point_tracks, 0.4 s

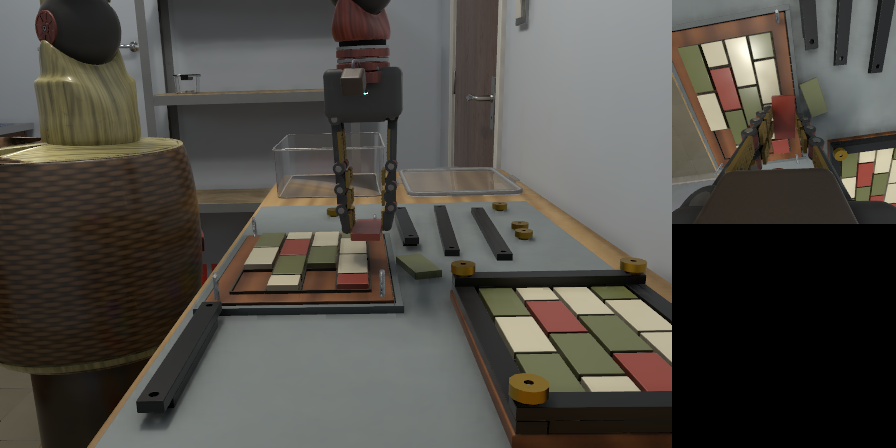R 40 -13 781, 4 97 25, 99 0 -15, 35. Camera 268, -3 -97 -24
0: (363.7, 116.8, 0.751)
1: (345.0, 212.7, 0.785)
2: (388.1, 212.4, 0.777)

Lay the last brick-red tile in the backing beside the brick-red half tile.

0: (316.4, 136.8, 0.701)
1: (303.0, 238.8, 0.731)
2: (338.3, 238.0, 0.729)
